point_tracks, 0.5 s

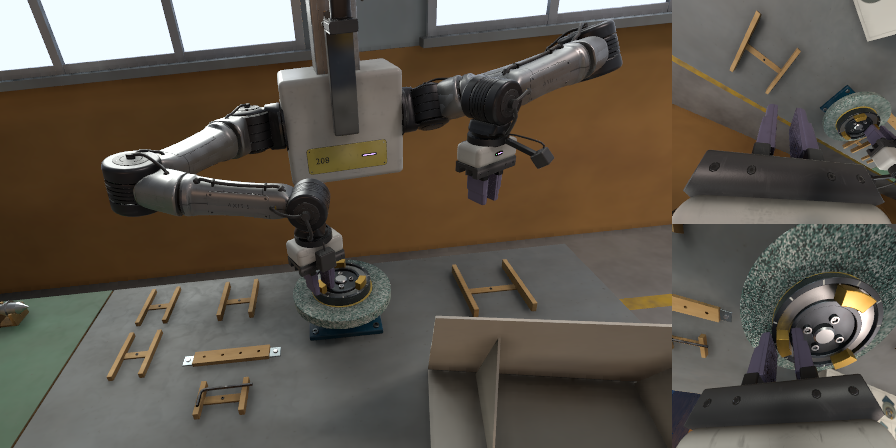R -31 115 835, 9 86 50, 84 -34 43, 22. L 275 -57 794, 9 86 49, -86 32 -39, 19. Base. Camera 627, -9 -86 -49
0: (311.7, 229.1, 0.775)
1: (309.9, 285.5, 0.826)
2: (328.1, 277.1, 0.844)
10: (487.5, 130.0, 0.735)
11: (474.4, 195.4, 0.787)
12: (489.5, 189.5, 0.802)
base: (0.000, 0.000, 0.000)

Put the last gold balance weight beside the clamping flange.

0: (299.0, 187.0, 0.777)
1: (288.9, 249.7, 0.820)
2: (325.0, 234.8, 0.854)
10: (487.4, 129.9, 0.735)
11: (474.4, 195.4, 0.787)
12: (489.4, 189.5, 0.802)
